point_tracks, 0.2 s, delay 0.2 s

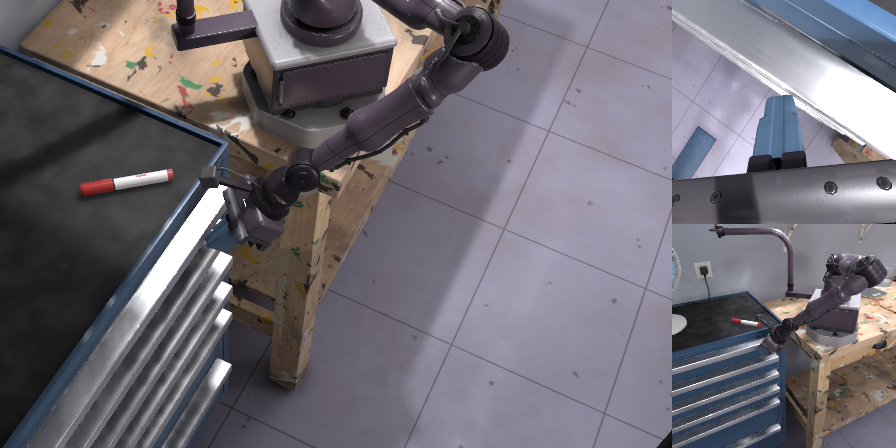R -174 25 1479, -70 56 44, -30 -79 53, 0. Camera 1290, 9 -58 -81
0: (273.0, 193.9, 1.426)
1: (220.4, 245.2, 1.474)
2: (217.3, 234.5, 1.484)

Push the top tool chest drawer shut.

0: (278.5, 195.5, 1.424)
1: (225.5, 246.7, 1.472)
2: (222.4, 235.9, 1.482)
